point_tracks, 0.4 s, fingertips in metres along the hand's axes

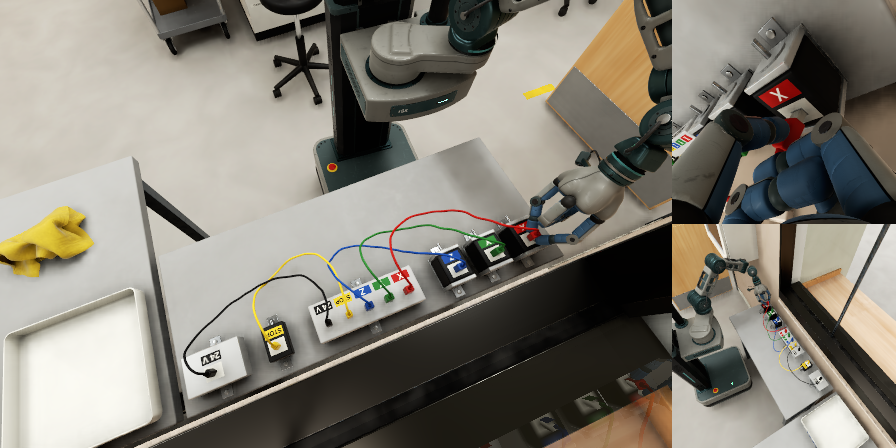R 421 12 652, -37 61 70, 43 78 -45, 8, tips 0 -7 157, -17 0 122, 0 20 159, 23 0 93. Base. Camera 717, -4 -38 -92
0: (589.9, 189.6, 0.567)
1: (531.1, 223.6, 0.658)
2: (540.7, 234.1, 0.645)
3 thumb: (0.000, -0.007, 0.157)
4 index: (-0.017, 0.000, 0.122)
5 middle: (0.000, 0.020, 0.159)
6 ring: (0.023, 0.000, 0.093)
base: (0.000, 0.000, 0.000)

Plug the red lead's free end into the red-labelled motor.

0: (592.7, 188.7, 0.569)
1: (535.0, 224.1, 0.658)
2: (541.9, 231.6, 0.649)
3 thumb: (0.000, 0.010, 0.147)
4 index: (-0.024, 0.000, 0.107)
5 middle: (0.000, -0.005, 0.145)
6 ring: (0.023, 0.000, 0.098)
